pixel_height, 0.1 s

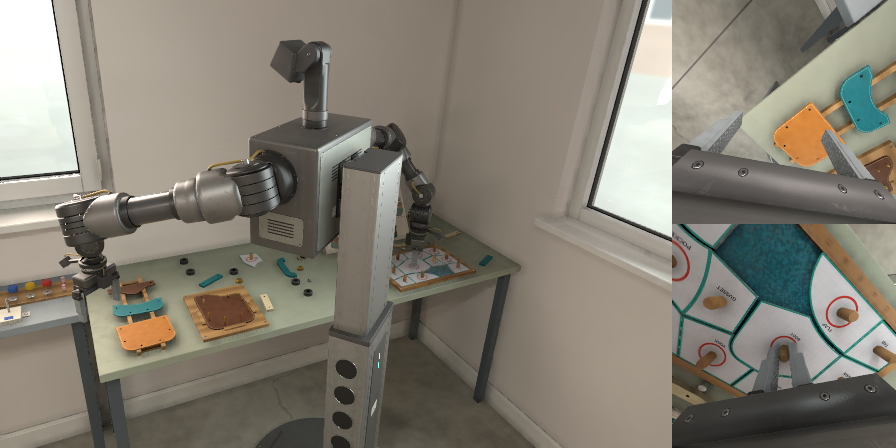R 357 939 1778, 0 100 0, -16 0 -99, 16. L -625 838 1230, 0 100 0, 39 0 92, 110. Base. Camera 970, 2 41 91, 100 -5 0

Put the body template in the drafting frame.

R414261032500500500511 L099306132 B500500500
